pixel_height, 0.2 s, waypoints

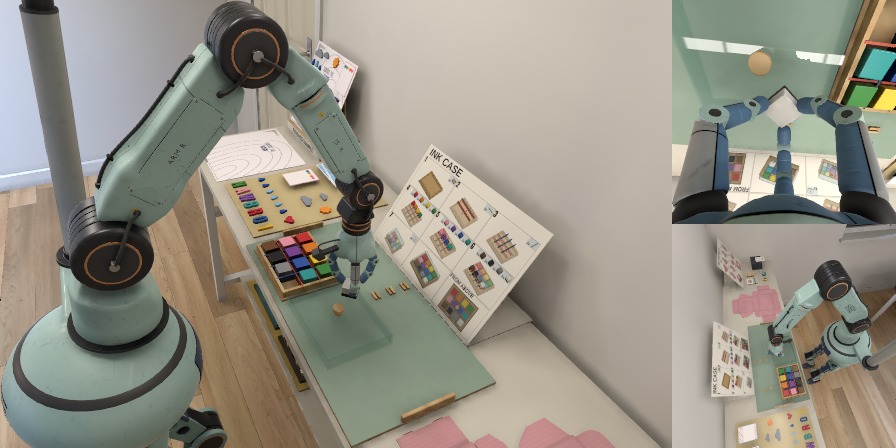R 65 745 805, 1 100 -1, -3 1 100, 37, tips 0 -28 146, 21 13 146, -23 13 146. Base. Camera 836, 2 59 81, 100 -4 0

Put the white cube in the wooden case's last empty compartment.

R313269090500442501486t500509497i492494496m510493496 B500500500
